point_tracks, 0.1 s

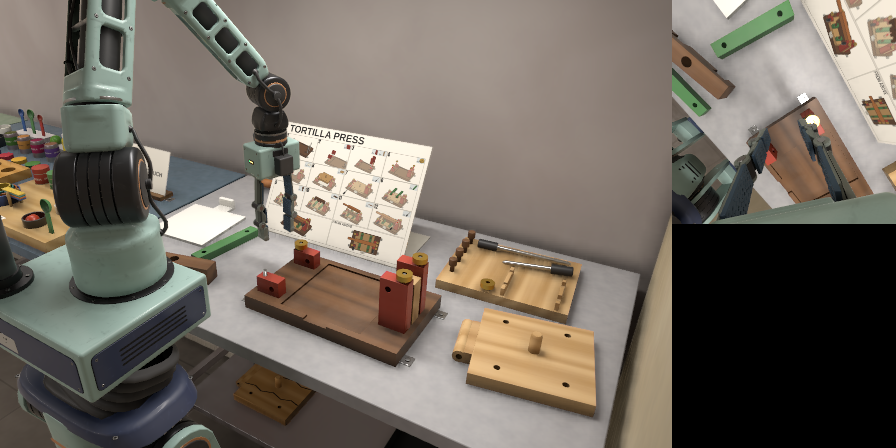R -126 3 1130, 0 89 45, 77 -29 57, 51. Base. Camera 1500, 0 -89 -45
0: (271.7, 170.7, 1.076)
1: (260.6, 229.3, 1.110)
2: (288.6, 219.4, 1.150)
base: (0.000, 0.000, 0.000)

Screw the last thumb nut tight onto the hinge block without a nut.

0: (275.8, 171.5, 1.075)
1: (264.7, 230.2, 1.108)
2: (292.3, 220.1, 1.150)
